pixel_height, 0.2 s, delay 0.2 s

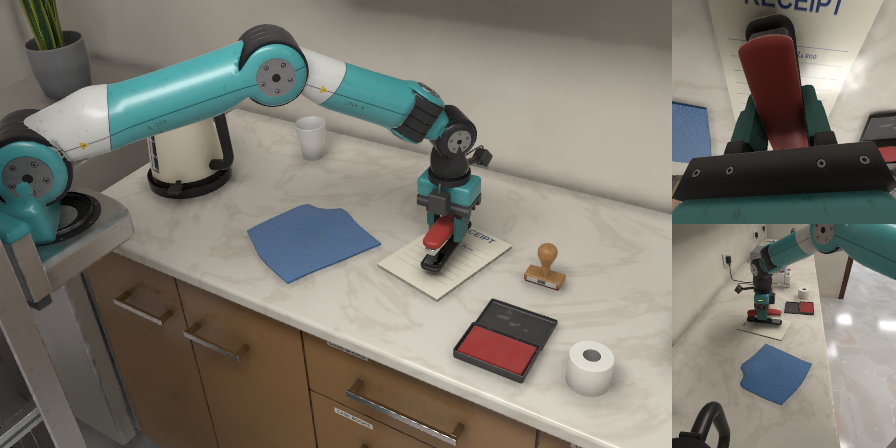R 141 726 1021, 0 100 2, 85 1 -53, 35. Camera 786, -4 57 82, 100 7 0

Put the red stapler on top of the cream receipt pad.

R447236040498500500490
